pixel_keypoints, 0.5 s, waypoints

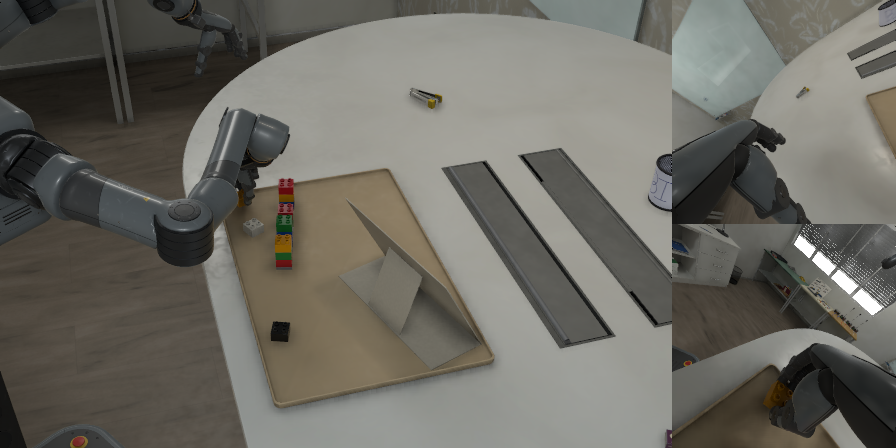R -202 -64 1910, 1 79 61, -56 -51 66, 27, tips 17 26 123, 26 70 124, 6 69 124, -13 41 62. L -254 -354 1935, 0 79 62, -68 45 -58, 96, tips 17 13 122, 29 -106 123, 6 -107 125, -18 -107 121. Camera 2225, 0 -79 -62

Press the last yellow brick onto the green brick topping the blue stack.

R424370452429449456425436453t502518495i499491498m500490497r500501499 L379181500364271500403244500
